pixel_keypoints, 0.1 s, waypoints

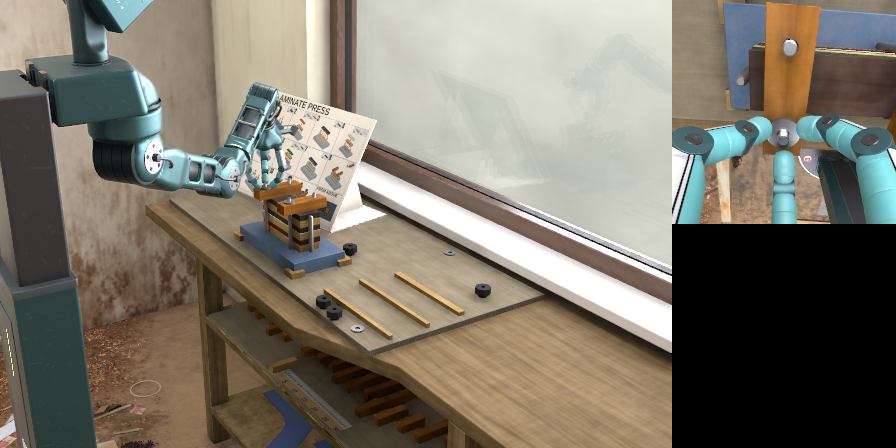R -179 -108 2260, 1 93 37, 10 37 -92, 24, tips 0 -20 152, 18 10 152, -18 10 152. Base. Camera 926, 0 -93 -37

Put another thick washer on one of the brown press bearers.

R427359497429422499429432496t500500500i500500500m500500500 B500500499
